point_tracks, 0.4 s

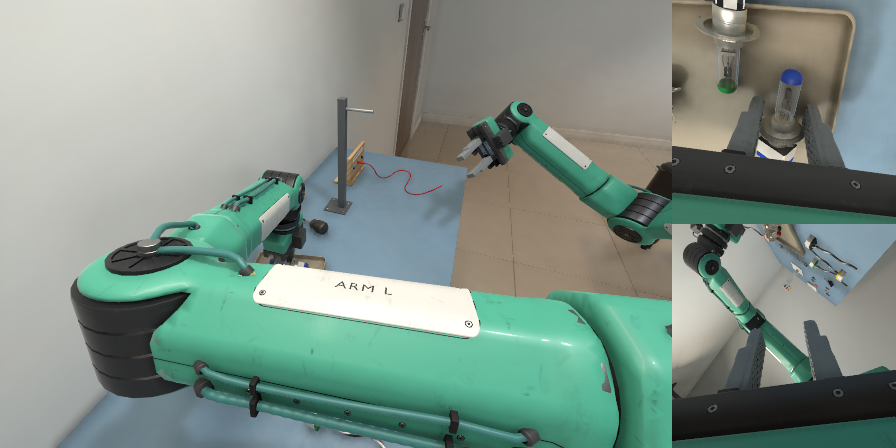R 305 -136 723, -70 61 -36, 59 79 18, 36. L -116 95 730, -6 76 64, 26 -61 75, 36. Camera 1353, -1 -79 -62
0: (494.3, 137.1, 0.766)
1: (460.9, 153.7, 0.718)
2: (473.4, 173.8, 0.728)
10: (282.6, 224.5, 0.653)
11: (289.7, 255.3, 0.751)
12: (280.5, 272.5, 0.709)

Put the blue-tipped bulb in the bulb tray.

0: (494.4, 137.1, 0.766)
1: (460.9, 153.6, 0.718)
2: (473.4, 173.7, 0.728)
10: (283.4, 224.3, 0.654)
11: (290.4, 255.1, 0.752)
12: (281.3, 272.2, 0.710)
